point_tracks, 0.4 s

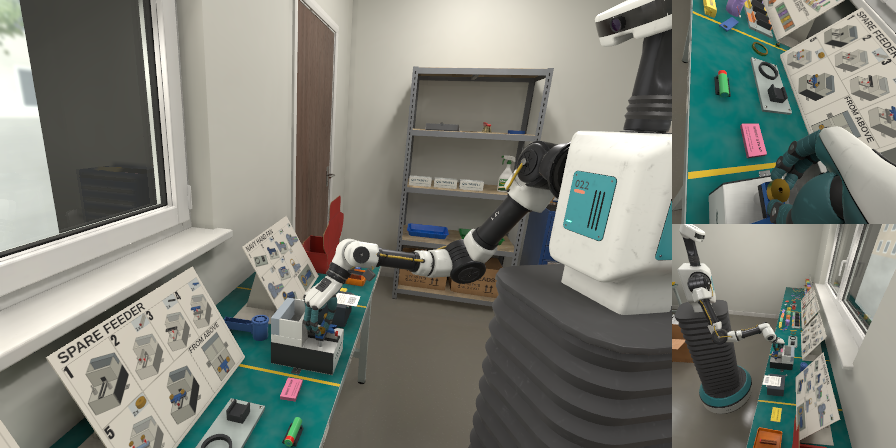R -40 284 1008, -4 96 27, -79 14 -60, 16, tips 14 31 124, 25 63 125, 6 62 126, -10 42 57, -22 41 52. Base. Camera 1424, 4 -96 -27
0: (321.4, 287.0, 0.975)
1: (325.5, 325.2, 1.019)
2: (314.8, 329.2, 0.997)
3: (0.014, 0.031, 0.124)
4: (0.025, 0.063, 0.125)
5: (0.006, 0.062, 0.126)
6: (-0.010, 0.042, 0.057)
7: (-0.022, 0.041, 0.052)
base: (0.000, 0.000, 0.000)

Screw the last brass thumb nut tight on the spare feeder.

0: (321.7, 287.0, 0.973)
1: (324.1, 327.7, 1.004)
2: (316.5, 326.7, 1.007)
3: (0.018, 0.055, 0.115)
4: (0.022, 0.052, 0.122)
5: (0.006, 0.050, 0.120)
6: (-0.010, 0.042, 0.056)
7: (-0.021, 0.042, 0.051)
